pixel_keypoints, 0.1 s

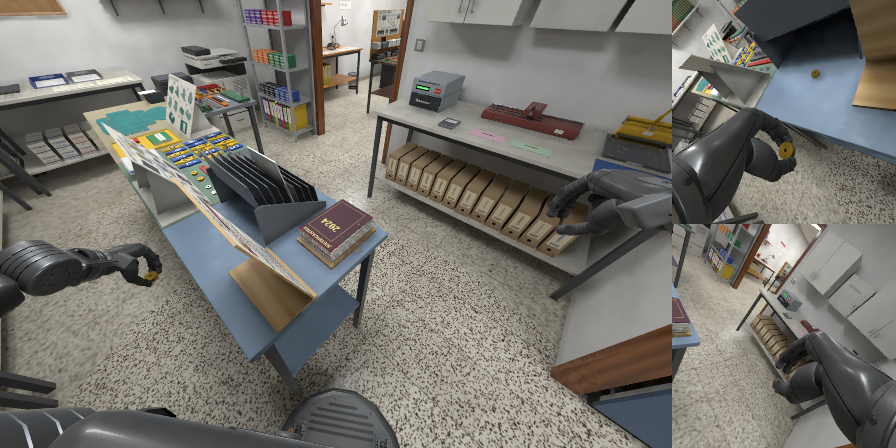R 375 -7 370, 6 43 90, 15 -90 41, 14, tips 15 32 124, 23 61 125, 6 62 126, -10 40 66, -22 39 59. L -472 132 570, 0 70 71, 12 70 -70, 20, tips 15 -28 124, 24 -63 125, 7 -64 125, -10 -43 56, -22 -41 51. Base. Head 8 45. Camera 600, 0 -71 -71

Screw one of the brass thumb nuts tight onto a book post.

R811425502728509498721477504t500500500i500500500m500500499r500500500l500500500 L283531499314582509318570490t501491498i499503499m500505498r500500500l501500500 B501484516
